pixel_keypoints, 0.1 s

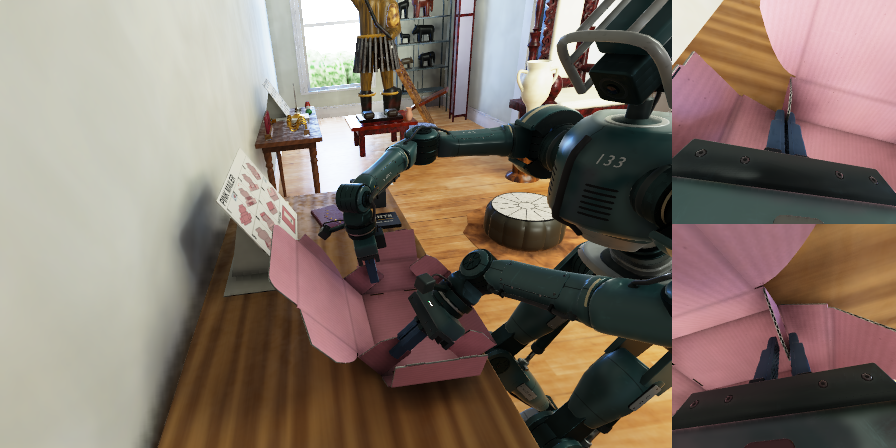R 88 119 905, 25 83 49, -5 -50 87, 15. L 110 228 698, -68 70 22, -15 -42 89, 2. Base. Camera 1379, -8 -88 -47

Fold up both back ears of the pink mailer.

R525511501537578508536570493 L607621501557681496560690503 B500500500
